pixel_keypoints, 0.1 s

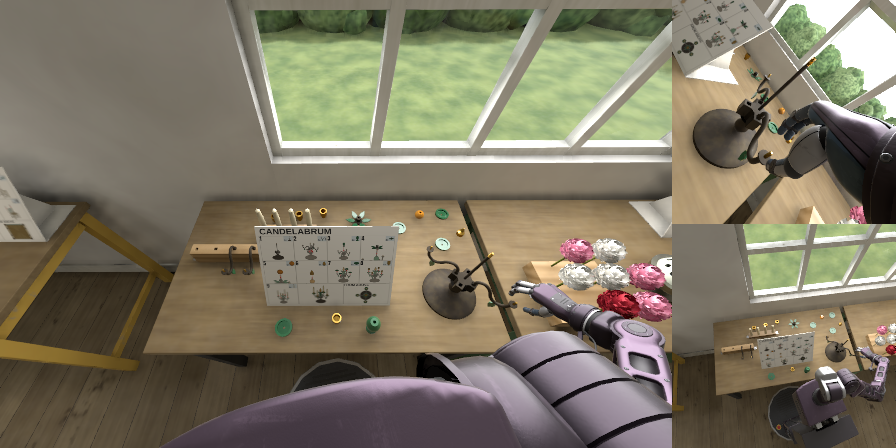R 491 204 637, -7 34 94, -46 -85 28, 36, tips 12 15 104, 20 63 105, 5 64 106, -8 33 56, -18 33 50. Base. Camera 839, 0 -57 -82

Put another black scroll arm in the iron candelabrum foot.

R726608493692630493676595496t500500500i500500500m500500500r500500500l500500500 B500500500
